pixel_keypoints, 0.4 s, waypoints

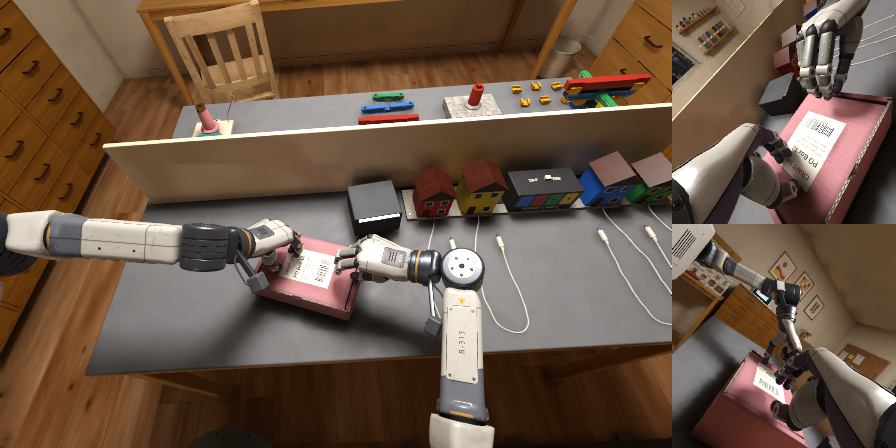R 25 98 645, -54 28 79, -79 -50 -36, 22, tips 15 28 124, 23 65 125, 7 65 125, -10 40 66, -22 39 60. L -112 76 693, 9 52 85, -67 66 -33, 31, tips 16 -24 124, 24 -71 126, 6 -69 125, -10 -40 66, -22 -39 60. Base. Camera 696, -5 -55 -83

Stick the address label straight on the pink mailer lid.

R552549488527576493513566503t501499500i500500500m500500500r500500500l501500500 L436510507439564504457537508t499500500i499502500m500500500r500500500l500500500 B500500500
